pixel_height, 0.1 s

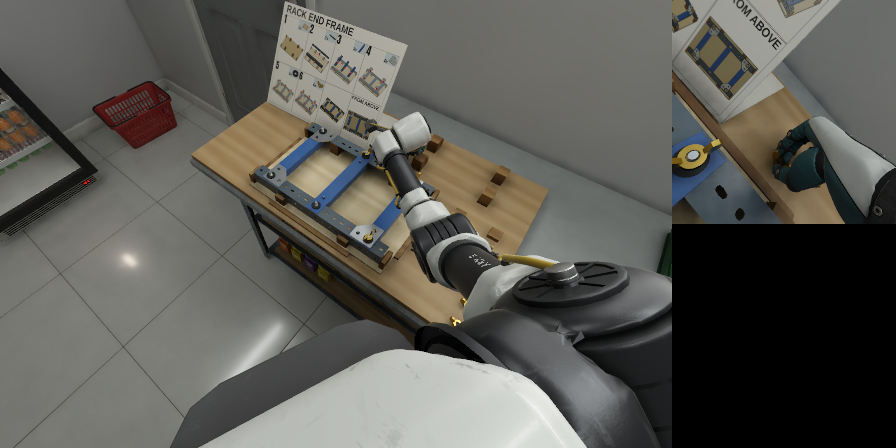R 195 671 653, 0 100 1, 36 -1 93, 8, tips 15 33 124, 23 57 125, 6 56 125, -10 40 60, -21 40 54. Base. Head -26 57. Camera 709, 0 84 54, 100 0 0

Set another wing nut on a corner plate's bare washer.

R401159040500500500492t501514495i499494498m500495497r500501498l500500499 B500500500
